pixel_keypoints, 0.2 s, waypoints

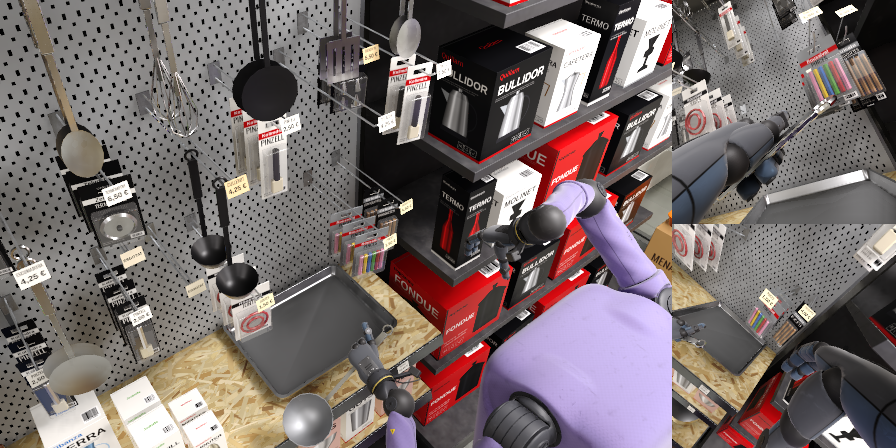R 342 84 1321, 0 75 66, -61 -53 59, 83, tips 17 -11 104, 26 92 107, 7 92 107. L 56 302 1469, -23 -10 97, 59 77 22, 0, tips 58 -82 67, 26 -20 52, 7 -20 52. Camera 2250, 0 -75 -66

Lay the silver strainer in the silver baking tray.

R660495501668574501633535500 L516666551509666546506656549t501501500i500496497m500497493
